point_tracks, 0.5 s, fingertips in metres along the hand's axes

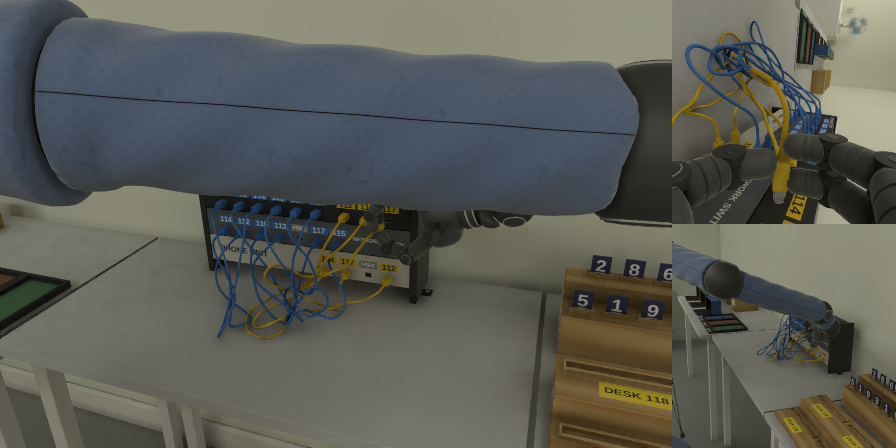R 70 10 1050, -83 17 53, -35 -90 -25, 4, tips 0 -16 158, 15 9 159, -15 12 160. Base. Camera 624, -4 -92 -39
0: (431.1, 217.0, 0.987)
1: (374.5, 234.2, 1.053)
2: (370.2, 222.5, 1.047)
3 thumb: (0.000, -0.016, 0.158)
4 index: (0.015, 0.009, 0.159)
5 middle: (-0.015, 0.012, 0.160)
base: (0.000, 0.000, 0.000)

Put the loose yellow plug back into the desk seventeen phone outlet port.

0: (435.1, 237.2, 1.010)
1: (373.9, 233.6, 1.065)
2: (373.4, 224.1, 1.057)
3 thumb: (0.000, 0.004, 0.145)
4 index: (0.015, -0.006, 0.150)
5 middle: (-0.015, -0.006, 0.149)
